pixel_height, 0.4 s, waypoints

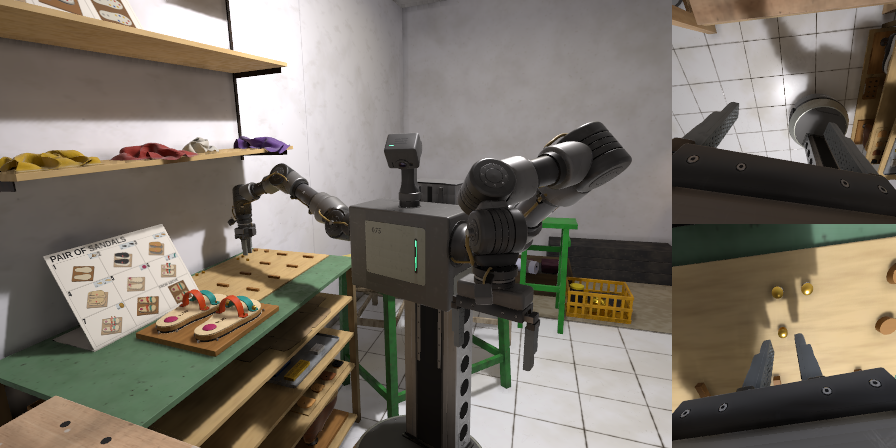R -428 517 1826, 0 100 0, 32 0 95, 28. L 247 377 648, 0 100 0, -72 0 69, 110. Base. Camera 568, -1 22 98, 100 5 0

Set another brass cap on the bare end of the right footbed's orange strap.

R247257020500500501500 L491349191 B500500500
